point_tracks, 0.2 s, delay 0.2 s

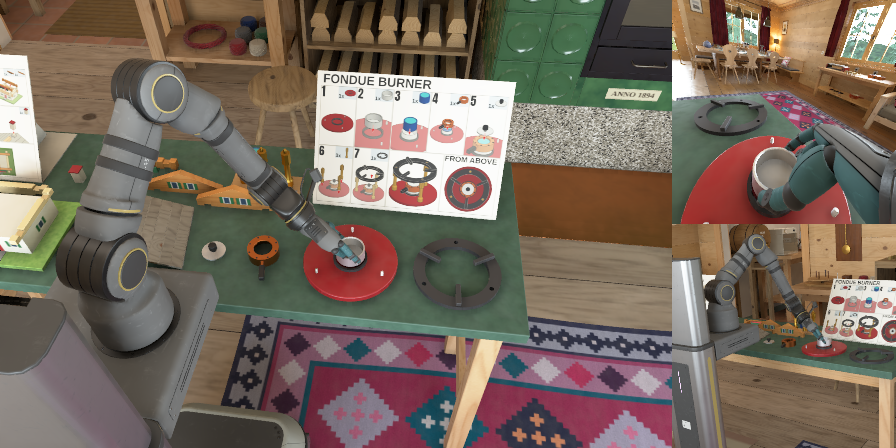R 27 51 1151, 54 34 77, 45 65 -61, 35, tips 12 8 104, 13 74 105, 5 38 52. Base. Camera 936, -3 -67 -74
0: (314.8, 228.0, 1.059)
1: (341.6, 238.6, 1.168)
2: (354.2, 256.7, 1.134)
3: (0.012, 0.008, 0.104)
4: (0.013, 0.074, 0.105)
5: (0.005, 0.038, 0.052)
base: (0.000, 0.000, 0.000)

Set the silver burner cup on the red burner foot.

0: (315.4, 230.6, 1.065)
1: (343.4, 243.8, 1.169)
2: (352.4, 256.9, 1.145)
3: (0.014, 0.023, 0.103)
4: (0.014, 0.059, 0.105)
